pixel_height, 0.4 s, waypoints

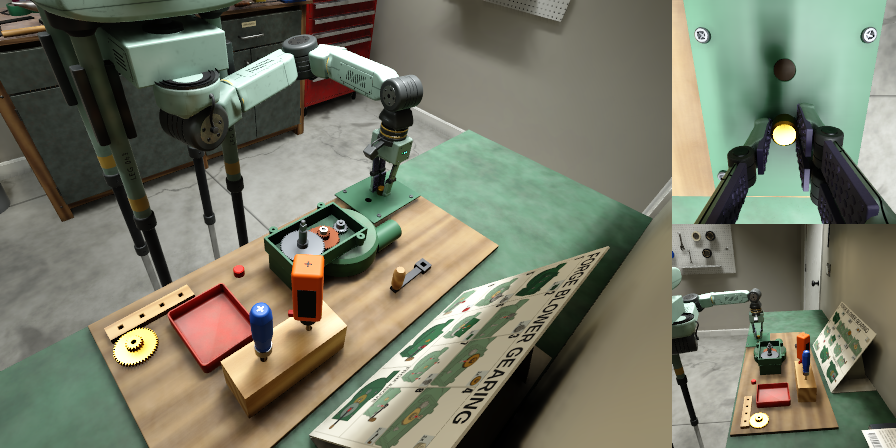R 164 577 779, -1 100 -2, -68 1 74, 21. Camera 623, 5 68 73, 100 -8 0

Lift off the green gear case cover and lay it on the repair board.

R381188037500500500519
